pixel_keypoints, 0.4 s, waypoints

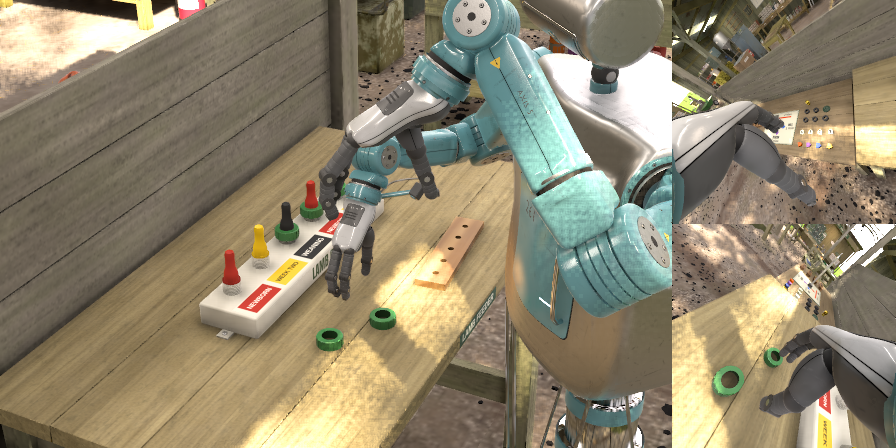R 31 98 1885, 2 87 48, -52 42 -74, 69, tips 15 5 124, 24 89 125, 6 89 125. L 50 -31 1202, 2 87 49, 97 -14 21, 96, tips 15 12 123, 21 -106 124, 4 -106 125. Base. Camera 1087, -2 -87 -48

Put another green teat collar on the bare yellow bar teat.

R544520506546587509541630501t500500500i500500500m500500500 L544308500 B500500500
